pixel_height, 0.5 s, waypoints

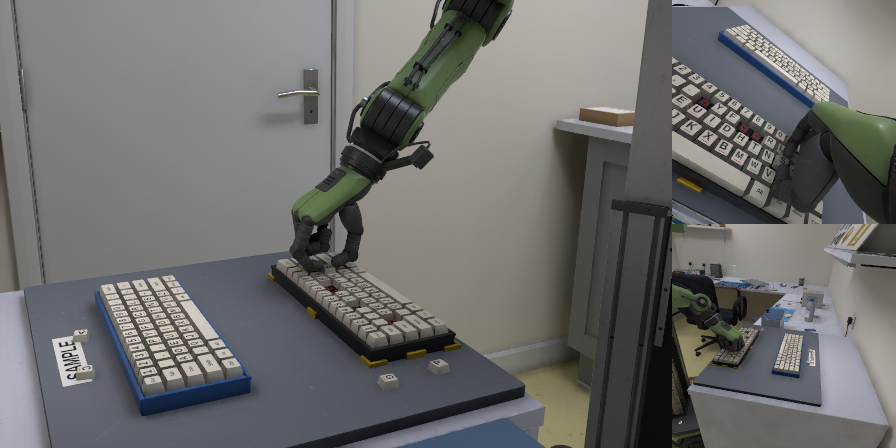R -11 327 912, 0 100 1, -90 1 -43, 4, tips 18 33 107, 18 59 108, 7 44 68, -10 41 61. Base. Camera 364, 0 28 96, 100 -1 0

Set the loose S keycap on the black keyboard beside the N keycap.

R325271036500499500497t500502499i500497498m500500500r500500500 B500500500
